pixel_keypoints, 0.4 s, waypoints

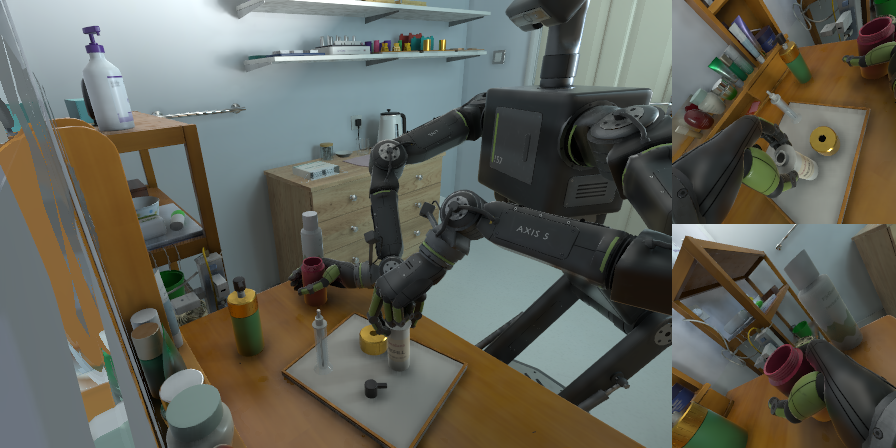R -86 141 834, -87 40 -29, -44 -33 84, 41, tips 15 18 124, 21 74 125, 4 74 125, -12 75 122, -28 75 109. L 107 173 622, 6 92 39, 98 -13 16, 32, tips 15 -22 124, 24 -68 125, 6 -70 125, -10 -40 64, -21 -39 57. Base. Camera 510, -5 -92 -39

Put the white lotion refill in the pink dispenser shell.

R506555500466596506459582493t500506500i500493500m500492500r500492500l500501500 L561546489570635489550640492t501482495i499511497m499512496r500500495l500500497 B500500500
